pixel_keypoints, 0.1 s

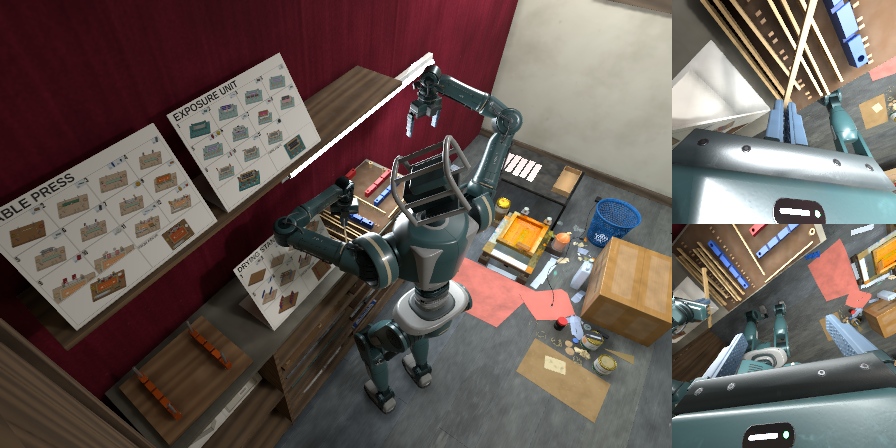R 324 -361 1579, 1 67 74, 84 -40 35, 110. L 34 -5 1740, 1 66 75, 100 -7 5, 5. Base. Camera 1430, -1 -67 -74

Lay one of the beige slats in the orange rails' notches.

R589314500571364500597348500 L500476471502507471499507472
